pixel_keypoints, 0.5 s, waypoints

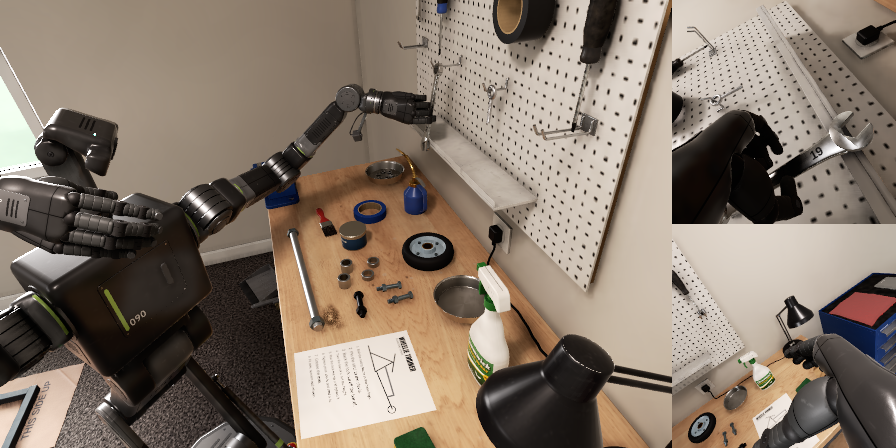R -268 -21 552, 61 4 79, 75 28 -59, 96, tips 15 -12 123, 21 106 124, 4 106 125, -13 107 122, -28 104 102. L 256 -296 1152, 92 -9 37, -37 -47 80, 16, tips 17 -25 106, 17 -68 108, 7 -44 73, -10 -41 63, -22 -40 57. Camera 821, -13 -82 -56

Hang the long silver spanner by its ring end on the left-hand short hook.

R182461500273458500315492500 L527346495563343498571349493t500500500i500500500m500500500r500501502l500501503
